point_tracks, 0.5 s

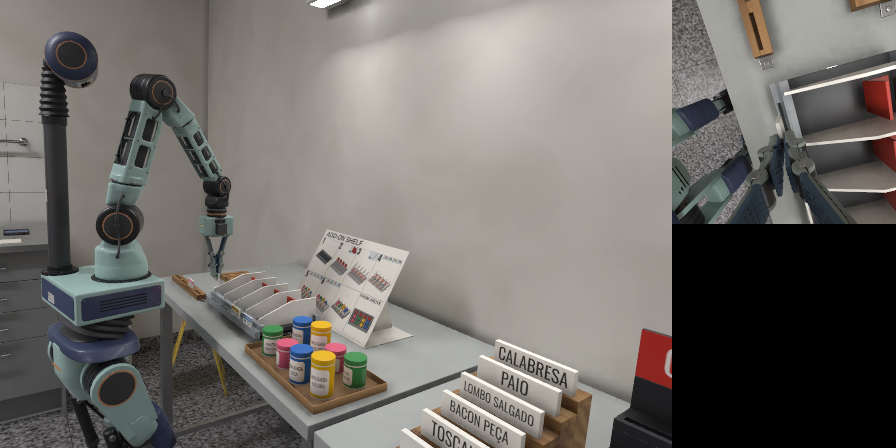R -396 153 1496, -5 99 15, 81 -4 59, 4. Base. Camera 1382, 5 -99 -14
0: (215.4, 233.7, 1.478)
1: (211.5, 269.9, 1.489)
2: (218.4, 269.1, 1.503)
base: (0.000, 0.000, 0.000)

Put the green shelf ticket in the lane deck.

0: (224.3, 248.9, 1.424)
1: (220.7, 286.3, 1.435)
2: (226.7, 285.6, 1.447)
